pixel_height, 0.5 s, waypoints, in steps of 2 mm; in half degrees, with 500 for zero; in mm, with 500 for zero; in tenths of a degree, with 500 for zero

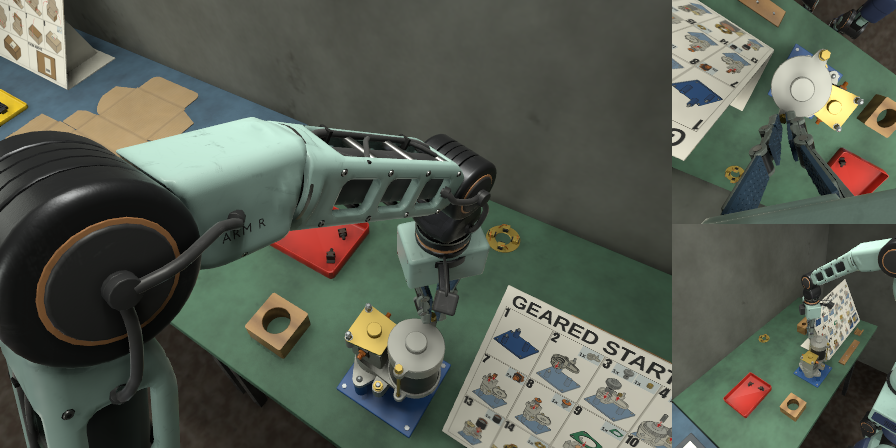R 79 646 331, 0 100 -1, -98 0 -18, 9. Base. Camera 1719, -8 79 61, 100 10 0

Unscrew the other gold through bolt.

R432308536501366501497 B500500500
